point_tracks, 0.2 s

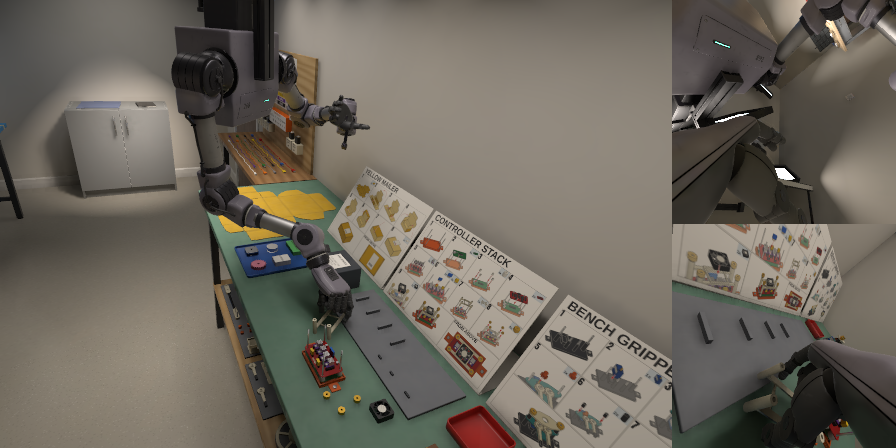R -8 246 1074, -13 96 25, 82 25 -52, 39, tips 15 9 124, 24 83 126, 5 44 74, -11 40 66, -27 37 59. L 52 -328 1239, 51 24 -82, 80 22 56, 96, tips 15 12 123, 26 -105 124, 5 -106 125, -16 -106 122, -40 -102 103. Base. Camera 727, 7 -89 -44
0: (337.8, 272.2, 1.045)
1: (323.5, 308.9, 1.090)
2: (341.0, 316.8, 1.059)
3: (0.015, 0.009, 0.124)
4: (0.024, 0.083, 0.126)
5: (0.005, 0.044, 0.074)
6: (-0.011, 0.040, 0.066)
7: (-0.027, 0.037, 0.059)
10: (332.1, 118.6, 1.338)
11: (365.1, 126.1, 1.272)
12: (336.7, 112.5, 1.207)
13: (0.015, 0.012, 0.123)
14: (0.026, -0.105, 0.124)
15: (0.005, -0.106, 0.125)
16: (-0.016, -0.106, 0.122)
17: (-0.040, -0.102, 0.103)
base: (0.000, 0.000, 0.000)

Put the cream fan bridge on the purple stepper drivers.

0: (337.9, 273.1, 1.046)
1: (324.4, 310.1, 1.090)
2: (340.2, 317.2, 1.062)
3: (0.015, 0.013, 0.124)
4: (0.024, 0.078, 0.126)
6: (-0.012, 0.040, 0.066)
